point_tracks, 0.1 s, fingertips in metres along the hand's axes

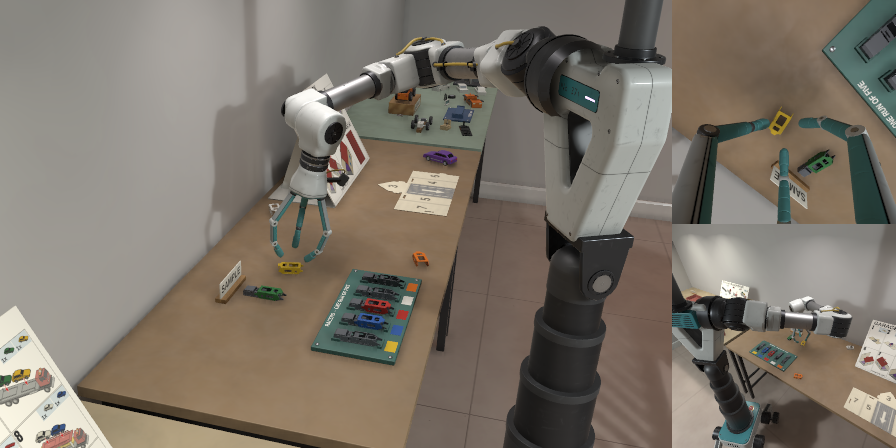R -90 58 1544, -21 87 45, -1 46 -89, 51, tips 0 -32 200, 28 16 199, -28 16 199. Base. Camera 746, 3 -91 -41
0: (304.4, 200.9, 1.490)
1: (294.6, 241.9, 1.575)
2: (292.6, 257.9, 1.512)
3 thumb: (0.000, -0.032, 0.200)
4 index: (0.028, 0.016, 0.199)
5 middle: (-0.028, 0.016, 0.199)
base: (0.000, 0.000, 0.000)

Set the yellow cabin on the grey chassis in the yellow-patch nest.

0: (293.6, 206.4, 1.502)
1: (292.1, 249.3, 1.585)
2: (290.1, 264.4, 1.521)
3 thumb: (0.000, -0.031, 0.200)
4 index: (0.028, 0.016, 0.200)
5 middle: (-0.027, 0.016, 0.199)
